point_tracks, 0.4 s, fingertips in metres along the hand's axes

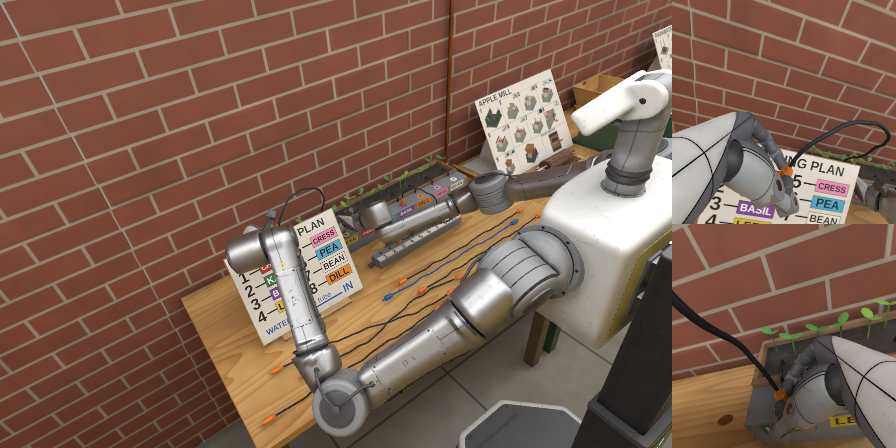R -39 65 1455, -62 76 21, -30 -48 83, 2, tips 18 37 122, 19 62 123, 7 49 68, -11 47 60. L -142 37 1096, 57 12 81, 77 27 -58, 2, tips 18 -38 121, 19 -63 124, 7 -49 67, -11 -47 60. Base. Camera 1003, -12 -79 -60
0: (345.4, 215.4, 1.430)
1: (324.4, 243.8, 1.446)
2: (322.5, 240.4, 1.464)
3 thumb: (0.018, 0.037, 0.122)
4 index: (0.019, 0.062, 0.123)
5 middle: (0.007, 0.049, 0.068)
6 ring: (-0.011, 0.047, 0.060)
10: (245.2, 232.8, 0.998)
11: (282.9, 238.7, 1.089)
12: (277.0, 236.2, 1.102)
13 thumb: (0.018, -0.038, 0.121)
14 index: (0.019, -0.063, 0.124)
15 middle: (0.007, -0.049, 0.067)
16 ring: (-0.011, -0.047, 0.060)
base: (0.000, 0.000, 0.000)

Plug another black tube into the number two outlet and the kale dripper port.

0: (345.5, 215.7, 1.431)
1: (324.5, 244.3, 1.444)
2: (322.3, 240.3, 1.466)
3 thumb: (0.017, 0.033, 0.121)
4 index: (0.020, 0.067, 0.124)
10: (245.4, 232.8, 0.997)
11: (282.9, 238.5, 1.089)
12: (277.5, 236.3, 1.100)
13 thumb: (0.019, -0.048, 0.118)
14 index: (0.020, -0.056, 0.121)
15 middle: (0.007, -0.048, 0.068)
